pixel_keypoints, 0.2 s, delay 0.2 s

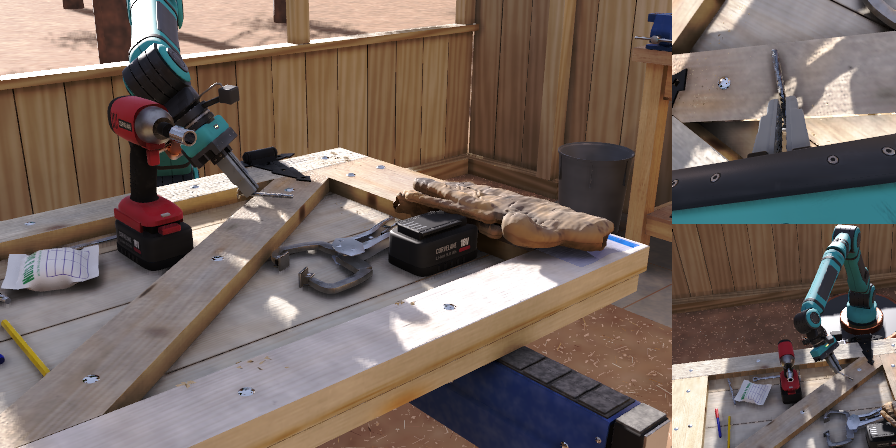R -142 -60 1261, 62 76 18, -13 33 -93, 6. Camera 1292, -2 -94 -35

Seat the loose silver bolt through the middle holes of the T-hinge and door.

R382305519414404518412407522
